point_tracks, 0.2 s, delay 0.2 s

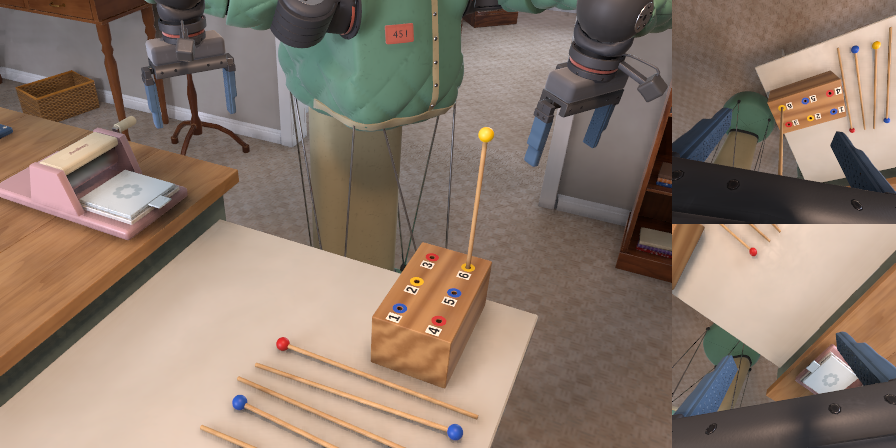R -228 -181 1049, 1 82 57, -90 25 -36, 110. L 330 -112 941, -8 76 64, -86 27 -43, 110. Camera 1635, -1 -82 -57
0: (183.7, 38.0, 0.981)
1: (232.5, 103.5, 1.072)
2: (154.0, 118.9, 1.026)
10: (589.8, 70.0, 0.864)
11: (529.7, 155.9, 0.913)
12: (593.3, 136.1, 0.969)

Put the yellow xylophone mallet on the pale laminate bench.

0: (183.9, 37.8, 0.981)
1: (232.6, 103.4, 1.072)
2: (154.1, 118.8, 1.026)
10: (591.4, 65.2, 0.874)
11: (527.5, 137.4, 0.937)
12: (562.2, 122.3, 0.988)
